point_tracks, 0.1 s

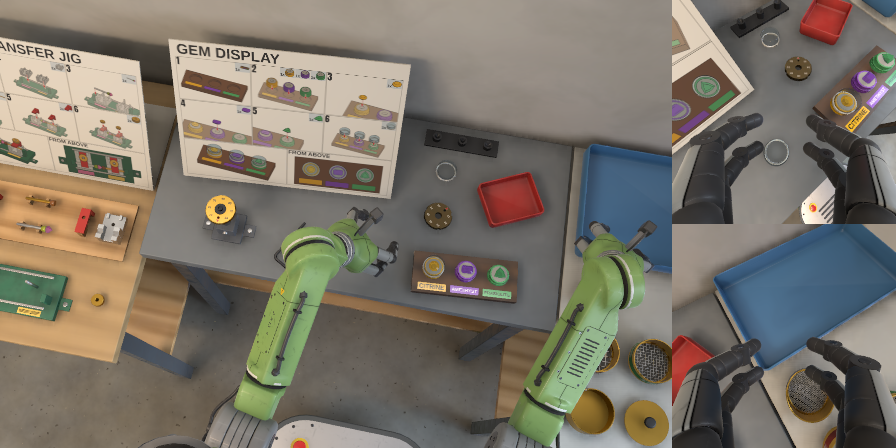R 501 45 1241, 38 -16 91, 75 63 -20, 50, tips 18 -33 147, 18 33 147, -18 33 147, -18 -33 147. L 72 28 1276, 45 -9 89, 62 74 -24, 47, tips 18 32 147, 18 -31 147, -18 -32 147, -18 32 147. Base. Camera 1301, 0 -30 -95
0: (612.0, 262.6, 1.131)
1: (596.7, 235.9, 1.248)
2: (628.8, 260.6, 1.234)
3: (0.018, -0.033, 0.147)
4: (0.018, 0.033, 0.147)
5: (-0.018, 0.033, 0.147)
6: (-0.018, -0.033, 0.147)
10: (346.2, 245.9, 1.169)
11: (385.7, 251.9, 1.268)
12: (362.6, 224.7, 1.284)
13: (0.018, 0.032, 0.147)
14: (0.018, -0.031, 0.147)
15: (-0.018, -0.032, 0.147)
16: (-0.018, 0.032, 0.147)
base: (0.000, 0.000, 0.000)

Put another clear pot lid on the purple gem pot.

0: (612.0, 262.7, 1.131)
1: (596.7, 236.0, 1.248)
2: (628.8, 260.7, 1.234)
4: (0.018, 0.033, 0.146)
10: (338.8, 247.1, 1.186)
11: (378.4, 253.0, 1.285)
12: (355.3, 225.8, 1.301)
14: (0.018, -0.032, 0.147)
15: (-0.018, -0.033, 0.147)
